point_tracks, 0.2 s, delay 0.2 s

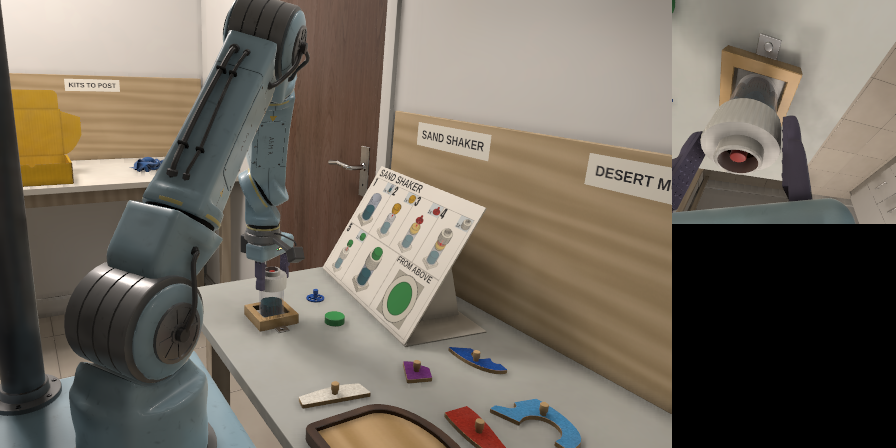R -144 116 1063, -5 96 28, -50 22 -84, 69. Base. Camera 510, 5 -96 -28
0: (262.2, 223.4, 1.029)
1: (274.7, 275.3, 1.100)
2: (246.8, 289.5, 1.026)
base: (0.000, 0.000, 0.000)

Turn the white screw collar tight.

0: (277.2, 224.3, 1.028)
1: (270.3, 274.7, 1.102)
2: (281.1, 292.1, 1.022)
